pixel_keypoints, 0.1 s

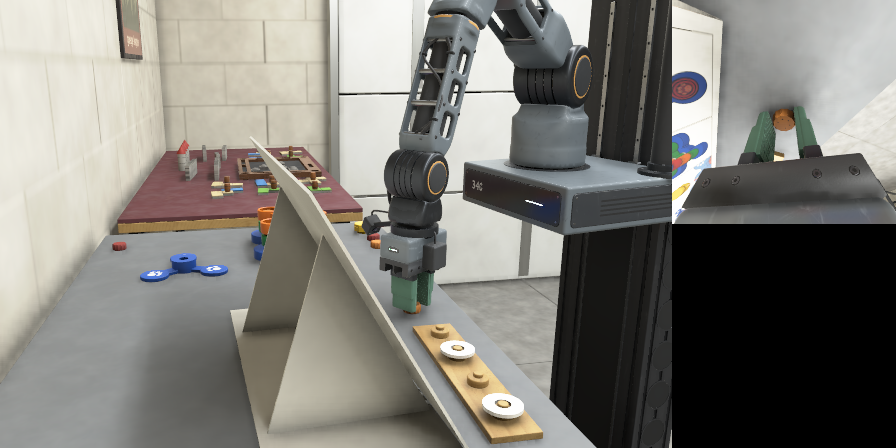R 115 112 922, 0 97 25, 69 -18 70, 27. Base. Camera 360, -1 -97 -25

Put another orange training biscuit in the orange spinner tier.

R574476505563596507580586503 B500500500
